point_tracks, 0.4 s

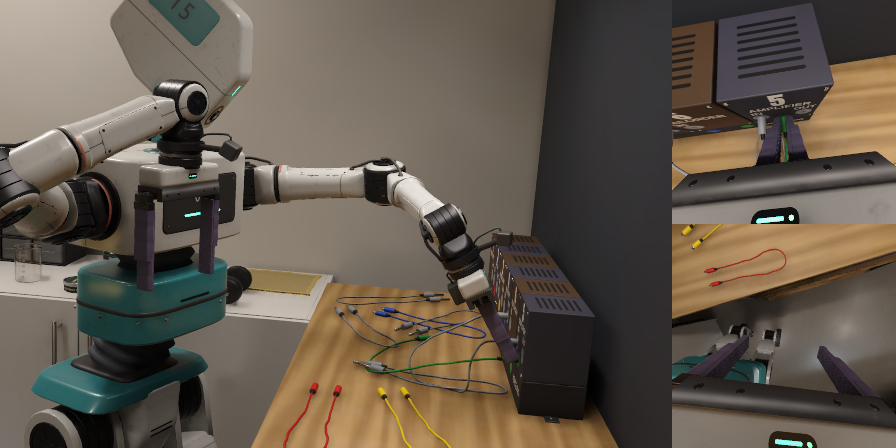R -241 75 1231, -6 98 18, -50 12 -86, 128. L 308 230 1441, 46 88 11, -11 17 -98, 11. Base. Camera 552, 6 -98 -18
0: (178.5, 194.1, 1.209)
1: (207.1, 264.1, 1.294)
2: (142.0, 281.4, 1.167)
10: (478.7, 293.4, 1.428)
11: (509.4, 355.3, 1.426)
12: (507.7, 349.6, 1.456)
base: (0.000, 0.000, 0.000)

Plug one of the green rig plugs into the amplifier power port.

0: (177.6, 193.8, 1.210)
1: (206.4, 263.8, 1.295)
2: (141.2, 281.1, 1.167)
10: (477.1, 292.9, 1.429)
11: (508.5, 355.7, 1.421)
12: (506.1, 348.0, 1.462)
